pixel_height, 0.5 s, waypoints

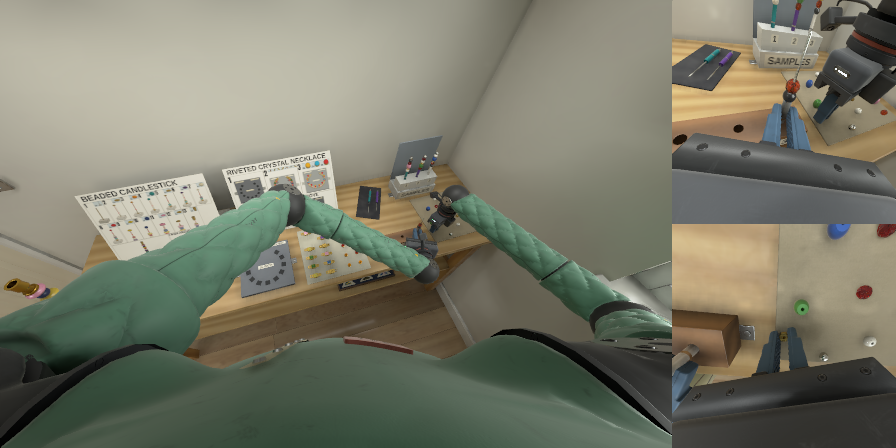R 423 819 529, 0 100 0, 83 0 56, 12. L 327 773 483, 16 33 93, 98 0 -18, 10. Base. Camera 847, 0 83 56, 100 0 0

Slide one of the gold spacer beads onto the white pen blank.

R434215138500500500497 L416231071498500500491 B500499500
